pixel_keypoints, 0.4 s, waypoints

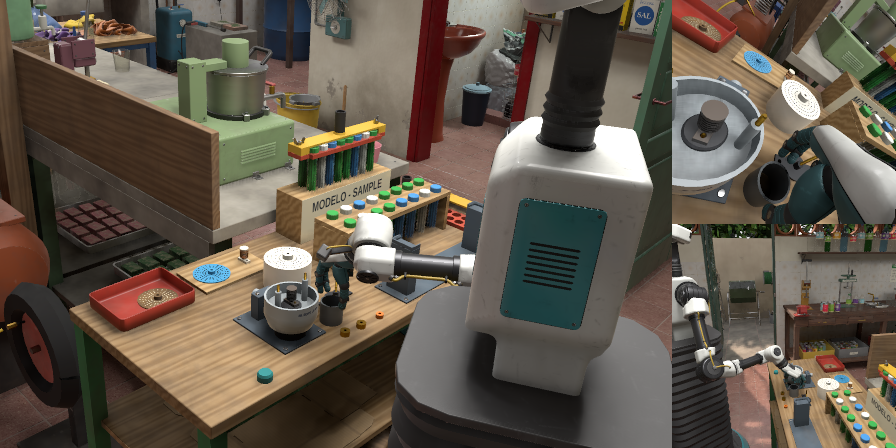R -7 156 1565, -7 89 44, -52 -41 75, 59, tips 15 9 125, 24 84 125, 6 84 126, -10 40 64, -22 40 57. Base. Camera 881, 6 -90 -43

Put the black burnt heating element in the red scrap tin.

R485482458489567465476550454t500513500i500488500m500488500r500500502l500499502 B500500500
